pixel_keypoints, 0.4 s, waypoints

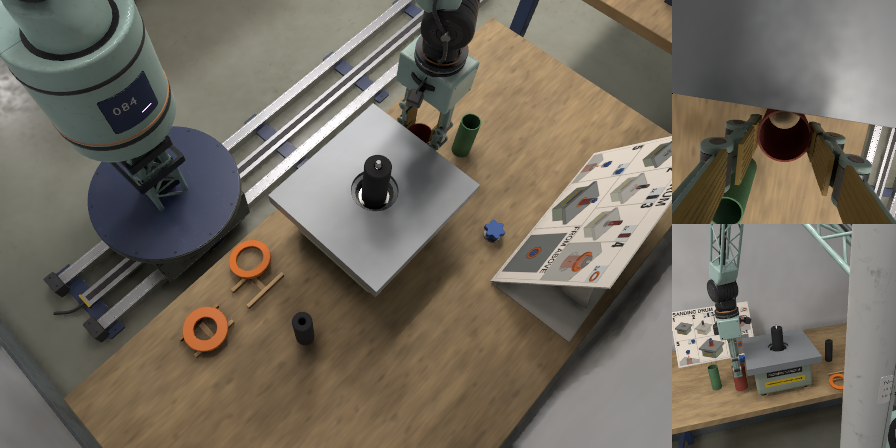R 181 -190 1179, 0 42 91, -73 -62 28, 54. Camera 1113, 0 -42 -91

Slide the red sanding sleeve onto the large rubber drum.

R600243437604316446576296440
